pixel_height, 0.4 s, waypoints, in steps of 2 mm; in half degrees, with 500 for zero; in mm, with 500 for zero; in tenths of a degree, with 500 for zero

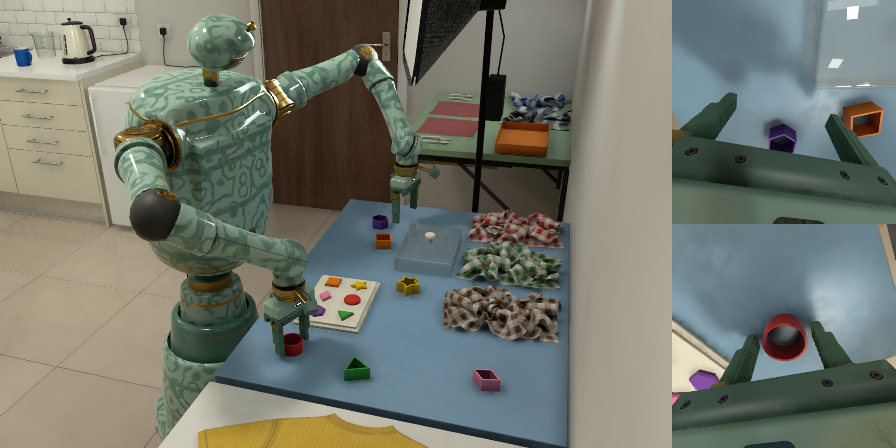R -113 835 1174, 0 100 2, -66 1 -75, 64. L 189 798 1767, 0 100 0, -52 0 -86, 110. Base. Camera 1638, -1 43 90, 100 2 0

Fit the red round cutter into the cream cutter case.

R291341401500500500494 L404211420
